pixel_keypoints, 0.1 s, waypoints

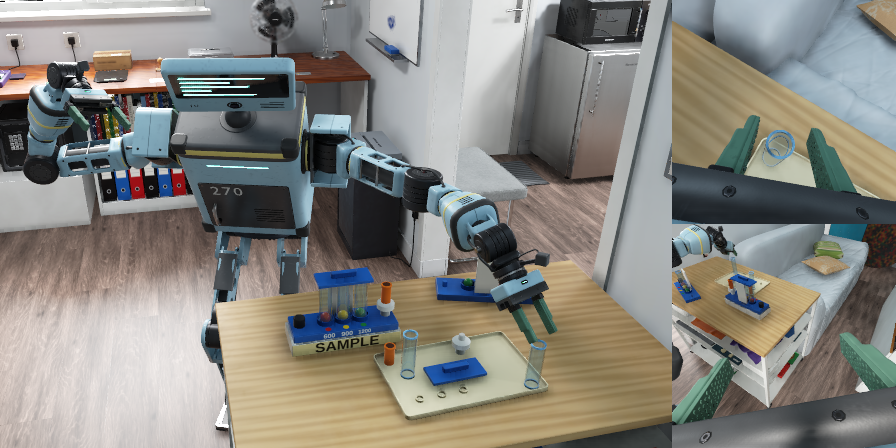R -574 -247 1686, 64 67 -37, -59 12 -80, 110. L 425 225 1398, 41 89 -22, -82 25 -51, 50. Base. Camera 975, 1 -89 -46

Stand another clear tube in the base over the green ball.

R247308500293351500248351500 L674594506 B500500500
